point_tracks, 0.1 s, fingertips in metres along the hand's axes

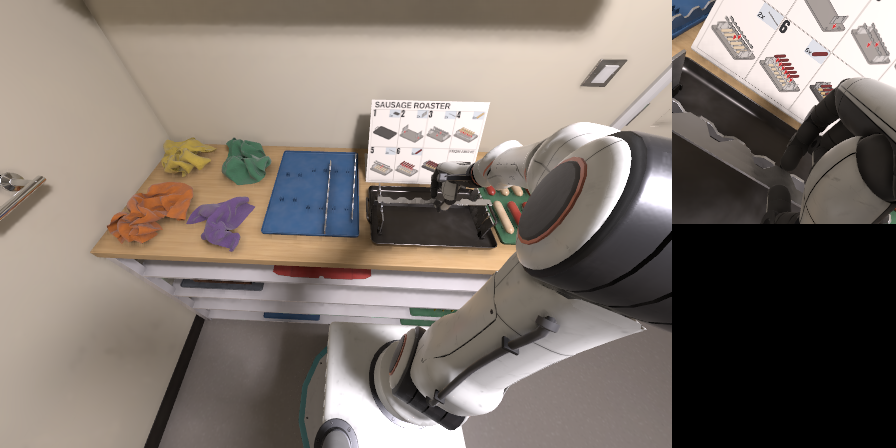R 330 -76 784, -5 60 80, 2 -80 60, 8, tips 25 45 156, 25 85 158, 9 64 89, -15 61 79, -32 59 72. Base. Head 3 53. Camera 1535, 0 -60 -80
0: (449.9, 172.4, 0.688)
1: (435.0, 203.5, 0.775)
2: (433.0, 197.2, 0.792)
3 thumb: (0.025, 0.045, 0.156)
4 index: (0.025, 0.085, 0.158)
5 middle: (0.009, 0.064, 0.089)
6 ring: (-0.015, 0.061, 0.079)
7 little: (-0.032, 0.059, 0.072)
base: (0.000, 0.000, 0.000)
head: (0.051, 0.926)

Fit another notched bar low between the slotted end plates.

0: (449.0, 174.3, 0.693)
1: (434.0, 203.9, 0.783)
2: (432.7, 199.5, 0.795)
3 thumb: (0.025, 0.061, 0.148)
4 index: (0.028, 0.070, 0.150)
7 little: (-0.031, 0.059, 0.072)
